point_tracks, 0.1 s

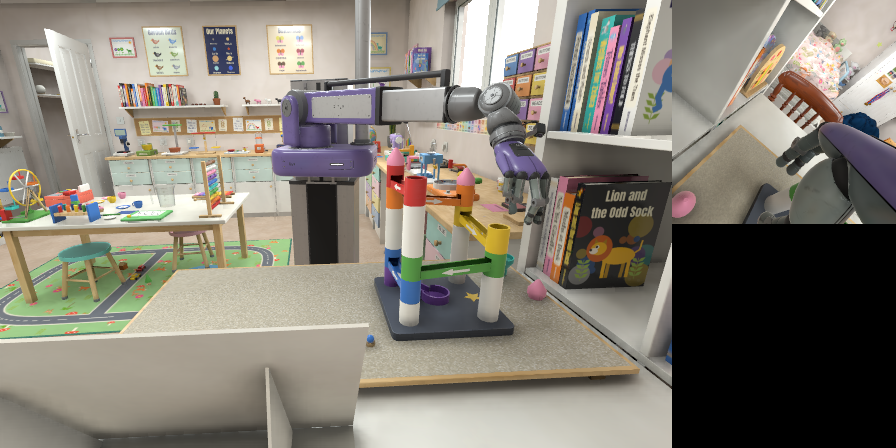R 359 -22 664, 1 95 30, 7 30 -95, 50, tips 15 15 122, 24 80 123, 6 80 123, -8 31 78, -18 32 70. Base. Camera 415, -2 -95 -30
0: (532.0, 147.7, 0.628)
1: (511.7, 206.7, 0.698)
2: (533.0, 216.5, 0.631)
3: (0.015, 0.015, 0.122)
4: (0.024, 0.080, 0.123)
5: (0.006, 0.080, 0.123)
6: (-0.008, 0.031, 0.078)
7: (-0.018, 0.032, 0.070)
base: (0.000, 0.000, 0.000)

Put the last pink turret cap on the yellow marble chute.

0: (544.7, 168.7, 0.649)
1: (522.0, 224.0, 0.719)
2: (548.5, 235.0, 0.653)
7: (-0.018, 0.033, 0.070)
